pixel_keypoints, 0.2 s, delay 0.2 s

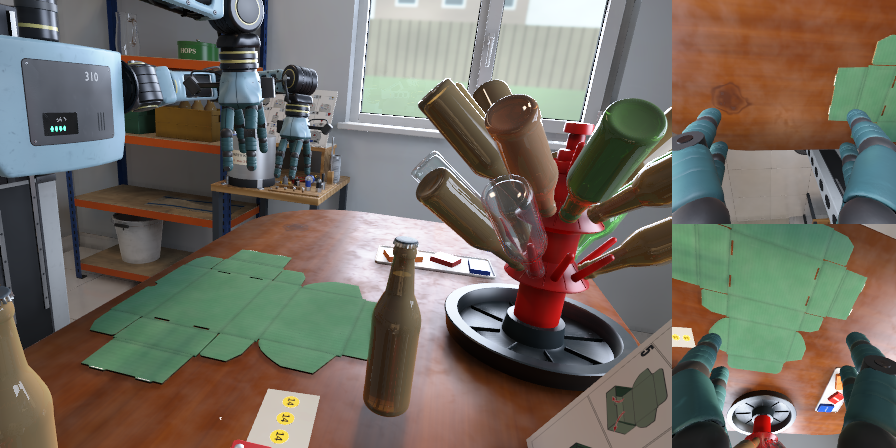R -151 -120 756, 1 93 36, -1 -36 93, 112, tips 19 -66 131, 19 66 131, -19 66 131, -19 -66 131. L -109 -134 1126, -9 97 22, -22 19 -96, 112, tips 19 66 131, 19 -66 131, -19 -66 131, -19 66 131. Base. Camera 1136, 7 -96 -29

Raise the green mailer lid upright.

R371343439403470485378427459m500500500 L469375425457451402469453416 B500500500
